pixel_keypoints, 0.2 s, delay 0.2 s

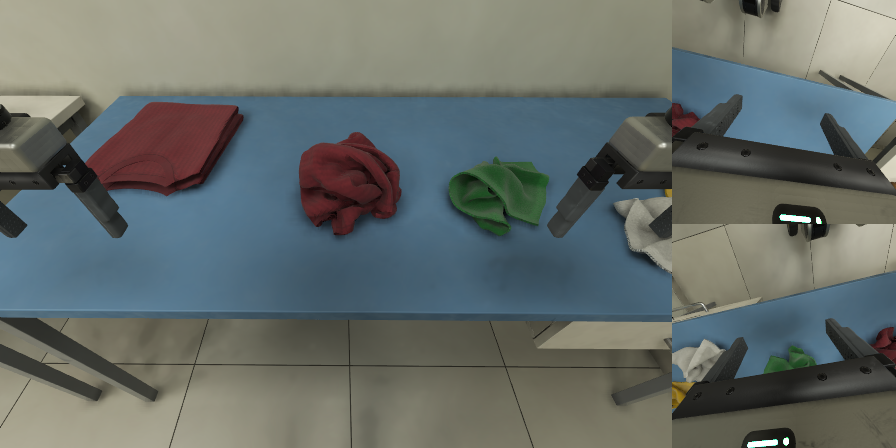R 315 1 346, 0 67 74, -100 0 0, 110. L -311 1 346, 0 67 74, -100 0 1, 110. Base. Head 0 48. Camera 1264, 0 -67 -74

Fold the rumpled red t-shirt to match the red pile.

L207354580228488560328488560 B500500500 E500500
